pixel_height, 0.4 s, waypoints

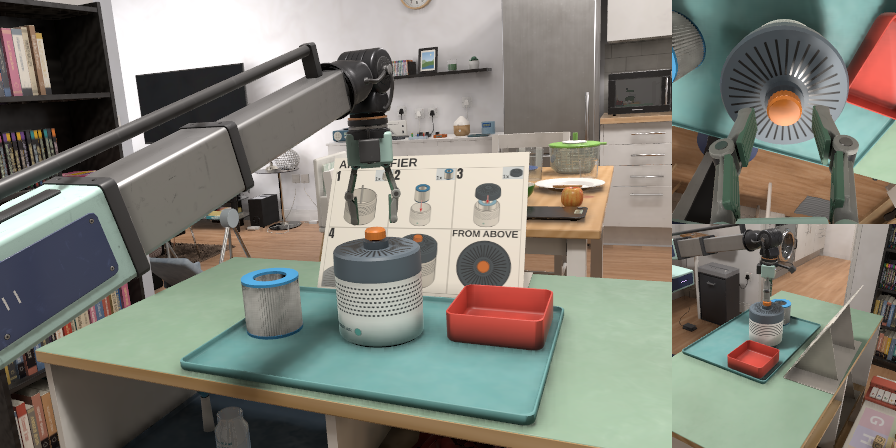R 47 197 964, 0 100 0, 100 0 -5, 50. Camera 405, -2 21 98, 100 8 0

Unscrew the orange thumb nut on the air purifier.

R374228185500500500500
